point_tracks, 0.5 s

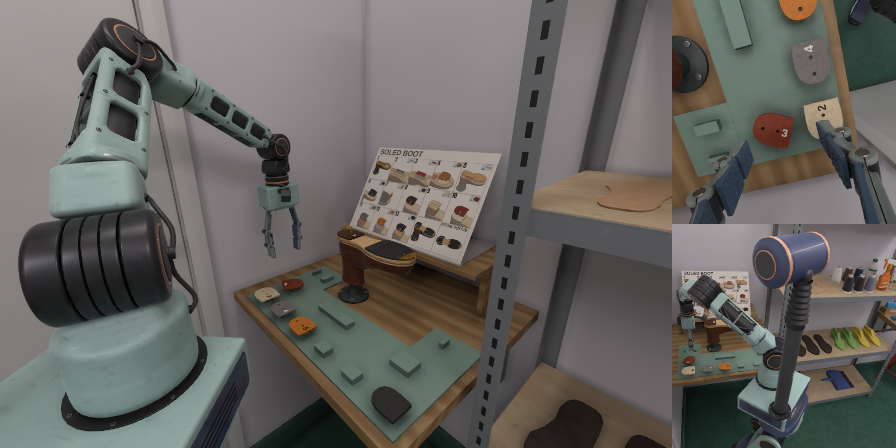R -149 65 870, 5 95 32, -77 24 -59, 71. Base. Camera 1284, -4 -95 -32
0: (279.0, 205.3, 0.831)
1: (296.8, 241.0, 0.897)
2: (269.4, 249.9, 0.843)
base: (0.000, 0.000, 0.000)

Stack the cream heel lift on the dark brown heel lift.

0: (257.1, 236.1, 0.854)
1: (275.9, 268.7, 0.920)
2: (247.8, 279.1, 0.866)
